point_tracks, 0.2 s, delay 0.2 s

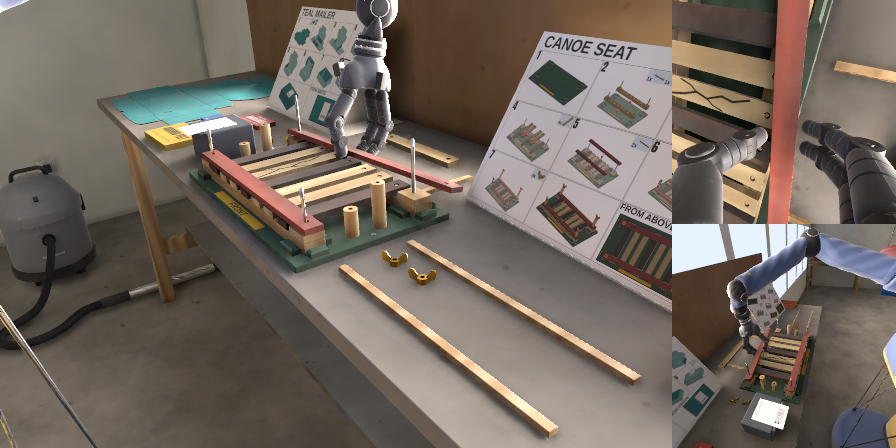R 36 -151 1156, -15 94 31, 74 -10 66, 43, tips 0 -33 176, 15 33 178, -15 32 178. Base. Camera 1244, -8 -90 -43
0: (363.2, 85.3, 1.119)
1: (341.6, 147.0, 1.136)
2: (364.7, 146.4, 1.177)
3: (0.000, -0.033, 0.176)
4: (0.015, 0.033, 0.178)
5: (-0.015, 0.032, 0.178)
base: (0.000, 0.000, 0.000)

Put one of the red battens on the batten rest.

0: (363.6, 86.6, 1.119)
1: (341.9, 148.3, 1.136)
2: (365.2, 147.6, 1.178)
3: (0.000, -0.034, 0.176)
